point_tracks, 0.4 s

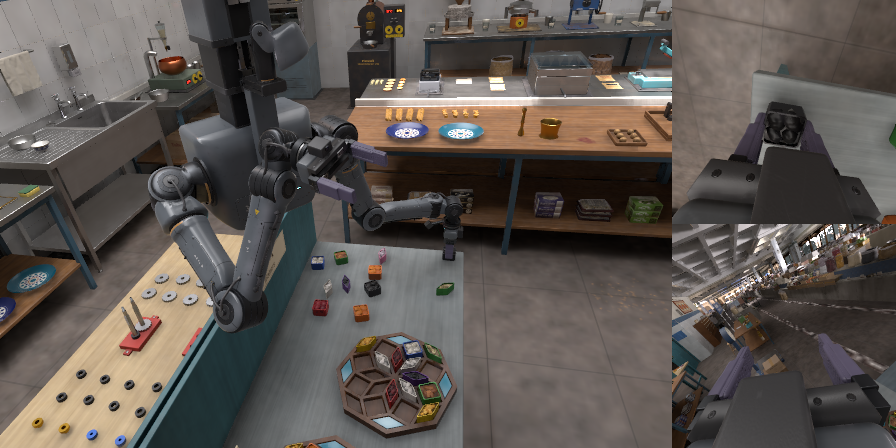R 53 -86 790, 80 34 -50, -58 68 -46, 94. L 457 109 1776, 8 83 55, -25 55 -80, 50. Base. Camera 1143, -8 -83 -55
0: (312.8, 157.2, 0.850)
1: (381.2, 155.9, 0.816)
2: (346.6, 195.8, 0.764)
10: (450.1, 225.4, 1.710)
11: (447.9, 255.4, 1.748)
12: (448.6, 245.0, 1.804)
base: (0.000, 0.000, 0.000)

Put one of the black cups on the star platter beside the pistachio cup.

0: (312.8, 157.1, 0.850)
1: (381.2, 155.7, 0.816)
2: (346.5, 195.6, 0.764)
10: (449.8, 223.1, 1.644)
11: (448.5, 254.0, 1.683)
12: (447.4, 243.8, 1.736)
